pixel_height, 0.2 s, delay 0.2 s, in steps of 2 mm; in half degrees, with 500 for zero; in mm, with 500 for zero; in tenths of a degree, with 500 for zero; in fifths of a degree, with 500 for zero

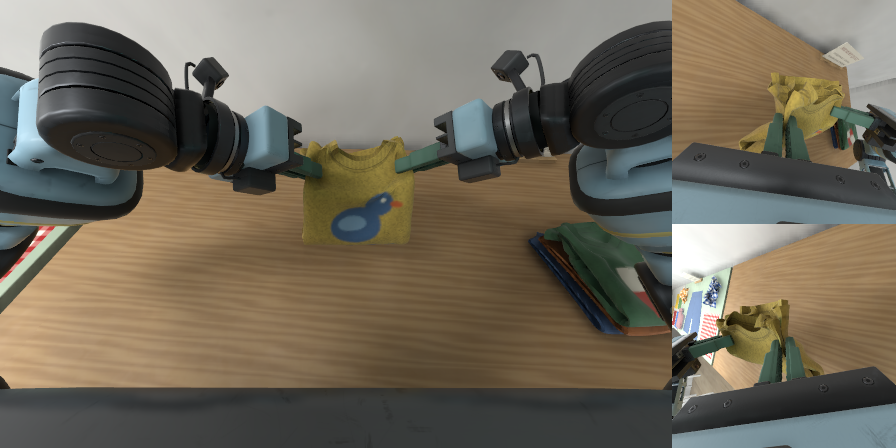R 108 215 281, -63 67 40, 77 50 39, 7. L -38 213 266, 58 66 48, 81 -51 -28, 6. Base. Head 0 52. Camera 1231, 0 79 62, 100 0 0

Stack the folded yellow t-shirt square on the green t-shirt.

R432161522501497501499 L323168523501499500501 E501500
